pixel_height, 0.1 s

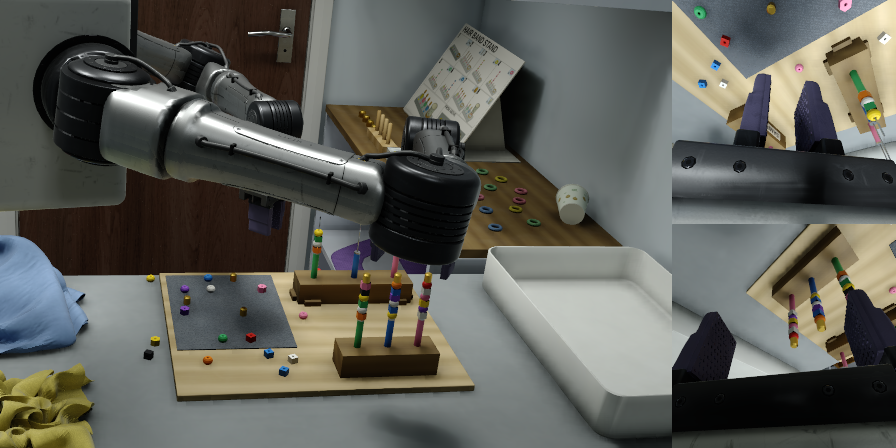R 176 584 1273, 0 100 0, -93 0 37, 94. L -45 646 1487, 0 100 0, 48 0 88, 24. Base. Camera 831, 4 39 92, 99 -11 0

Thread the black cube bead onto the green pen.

R412257247 L241243159500497500500 B500500500
